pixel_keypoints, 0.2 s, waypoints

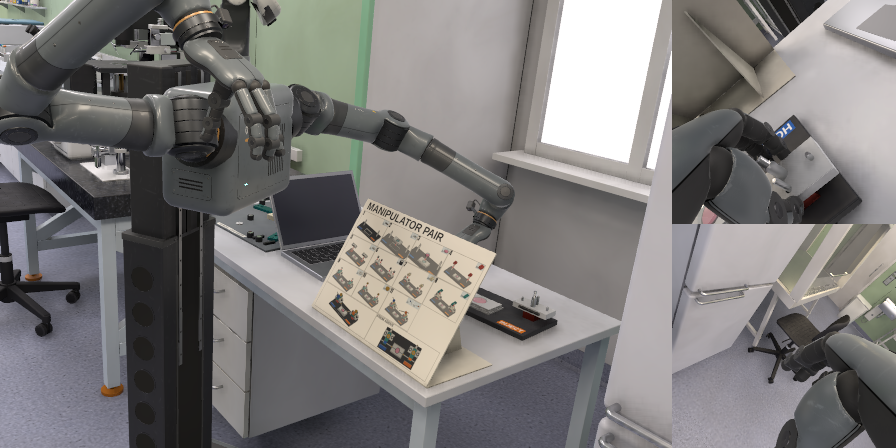R -131 -113 913, -7 95 31, 82 23 -52, 96, tips 17 -13 122, 29 106 123, 6 107 125, -18 107 121. L 332 126 1834, -7 95 29, 80 -13 59, 37, tips 17 -30 122, 27 -84 125, 6 -83 126, -14 -43 56. Base. Camera 715, 7 -95 -31

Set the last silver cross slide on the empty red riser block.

R407238501374364501438385501t500500500i500500500m500500500r500500500 L627505502626565501616569506t504470487i497531494m500529491r500500500 B500500500
